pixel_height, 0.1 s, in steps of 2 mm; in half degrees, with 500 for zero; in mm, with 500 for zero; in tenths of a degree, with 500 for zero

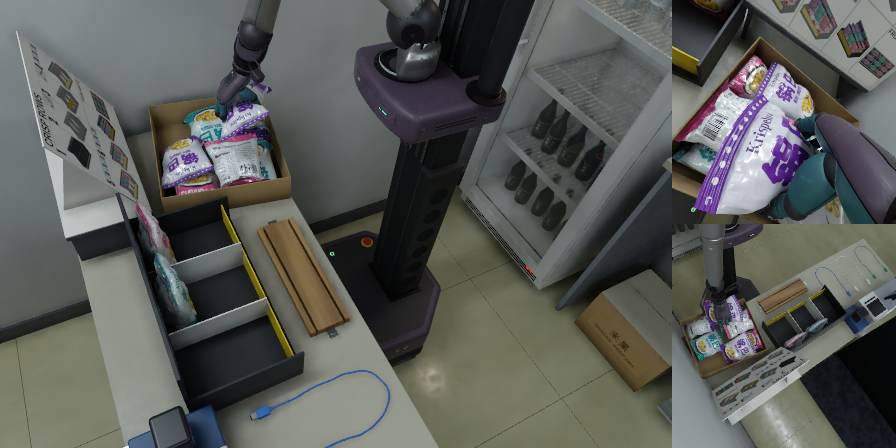R -169 886 1068, 31 95 11, -92 32 -24, 65, tips 16 6 124, 21 86 125, 4 86 125, -13 82 122, -28 83 109. Base. Camera 1896, 6 77 63, 100 -8 0

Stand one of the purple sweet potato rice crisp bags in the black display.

R246126509477506501496t500503500i500497500m500499500r500498500l500499500 B500500500
